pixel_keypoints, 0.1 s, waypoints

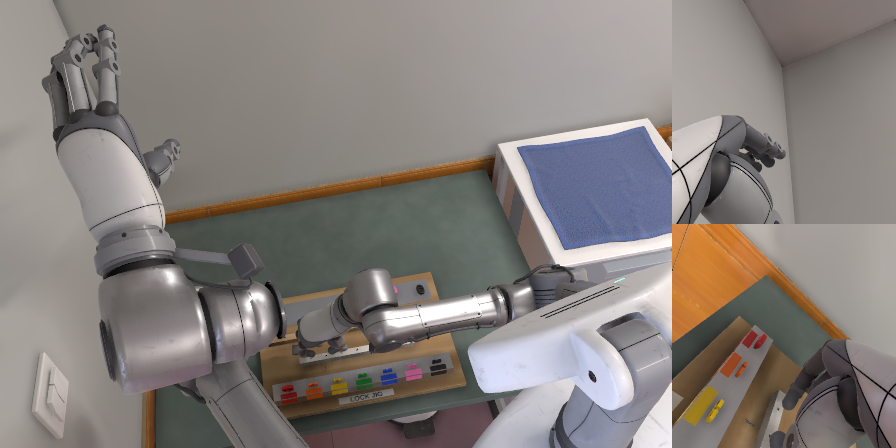R -28 261 1346, 6 54 84, -99 13 -1, 13, tips 16 31 122, 18 72 123, 7 47 80, -11 44 72. L -184 -118 623, -3 -64 77, 44 68 58, 104, tips 9 10 133, 25 -112 135, 6 -113 135, -11 -113 131. Base. Camera 1235, -8 -65 -76

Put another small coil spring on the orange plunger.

R480654502492691500479694500t501505500i501496500m500500499r500500500 L276422499343385499262229499 B500500500
